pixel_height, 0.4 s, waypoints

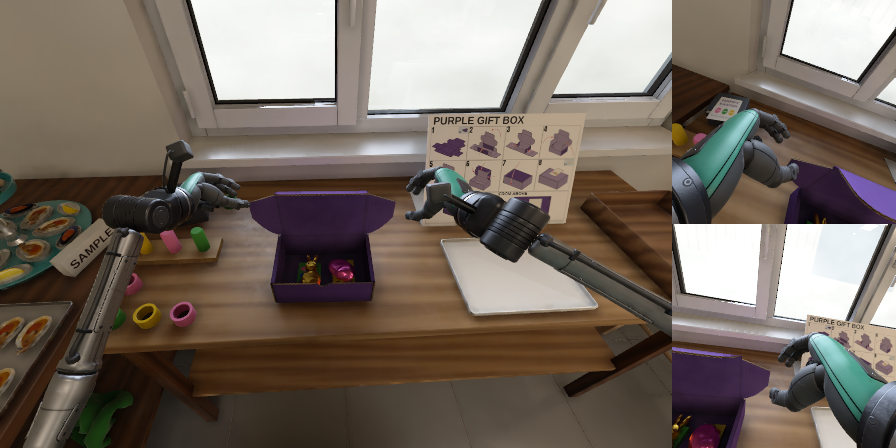R 152 362 435, -42 79 45, 24 -39 89, 42, tips 15 18 124, 24 75 125, 6 76 125, -10 40 66, -22 39 59. L -206 386 478, 63 63 45, 58 -1 -81, 42, tips 15 -18 124, 24 -75 125, 6 -75 125, -10 -40 66, -22 -39 59. Base. Head -3 40. Camera 588, 0 70 72, 100 0 0

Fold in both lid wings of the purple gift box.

R410198208486516529501t500500500i500500500m500500500r500500499l500500500 L237196201500500500499t500500500i500500500m500500500r500500500l500500500 B500500500
